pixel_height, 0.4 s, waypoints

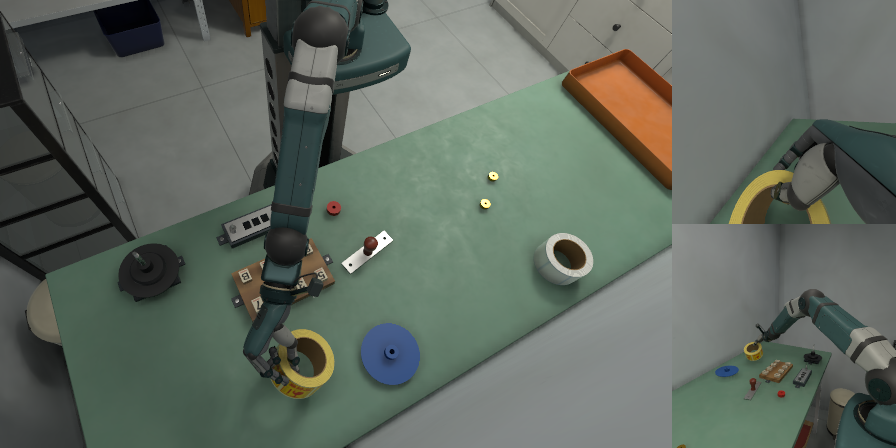R -27 769 95, 45 62 -64, -82 0 -58, 5, tips 7 27 123, 17 51 124, 7 44 67. Camera 890, 7 88 46, 100 -8 0

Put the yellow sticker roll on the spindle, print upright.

R283371179500501500495t515530489i505476487m500501497
